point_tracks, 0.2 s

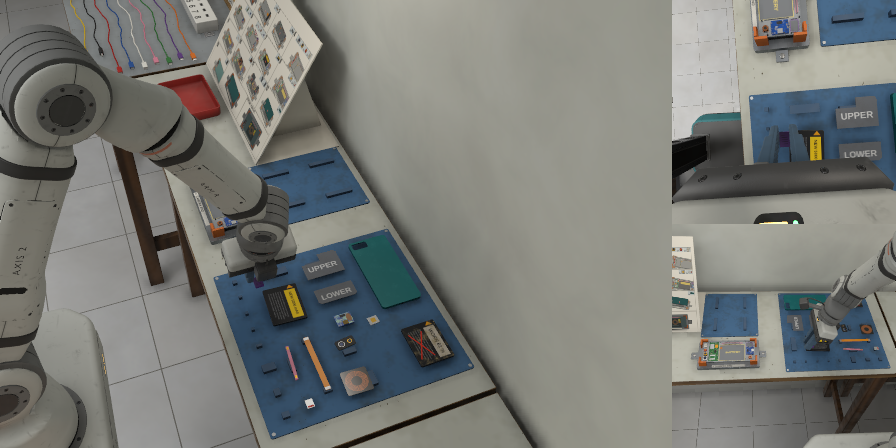R -137 85 1186, -15 44 88, 93 -25 28, 14. Camera 965, 2 -70 -71
0: (259.0, 243.3, 1.080)
1: (245.7, 275.0, 1.181)
2: (264.7, 269.7, 1.191)

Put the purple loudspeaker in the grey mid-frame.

0: (254.7, 220.9, 1.115)
1: (243.0, 252.9, 1.217)
2: (259.8, 248.4, 1.226)
